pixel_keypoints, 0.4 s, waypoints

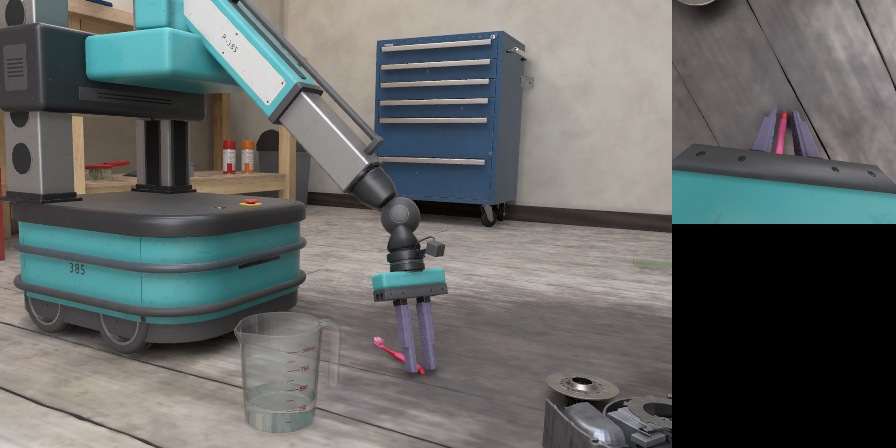R 150 249 1065, 11 98 -17, -92 4 -40, 27. Camera 396, 2 -99 -13

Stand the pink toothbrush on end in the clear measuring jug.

R574607501592705499573709502
